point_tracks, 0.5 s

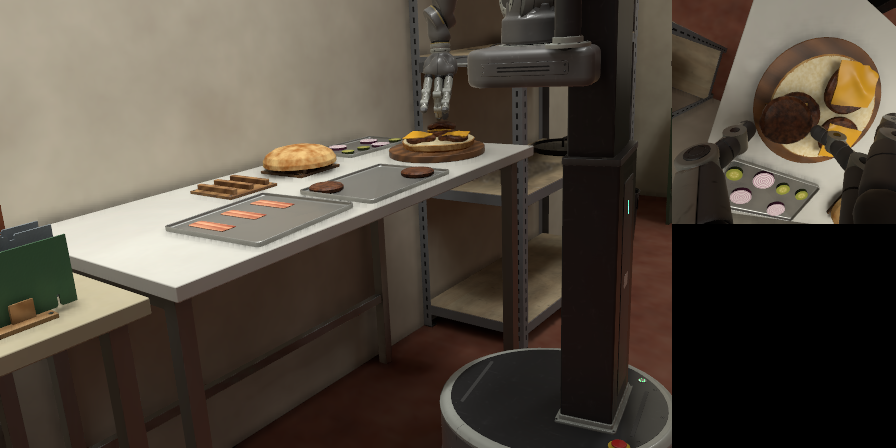R 319 -338 2139, 5 99 16, -31 17 -94, 75, tips 0 -51 177, 30 123 158, 0 47 178, -30 125 157. Base. Camera 1252, -8 -96 -28
0: (439.8, 70.7, 2.119)
1: (443.3, 110.9, 2.183)
2: (437.9, 111.6, 2.094)
3: (0.000, -0.051, 0.177)
4: (0.030, 0.123, 0.158)
5: (0.000, 0.047, 0.178)
6: (-0.030, 0.125, 0.157)
base: (0.000, 0.000, 0.000)

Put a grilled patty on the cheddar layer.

0: (441.6, 71.0, 2.135)
1: (444.1, 112.4, 2.187)
2: (438.3, 109.6, 2.098)
3: (0.000, -0.049, 0.176)
4: (0.030, 0.125, 0.157)
6: (-0.030, 0.124, 0.157)
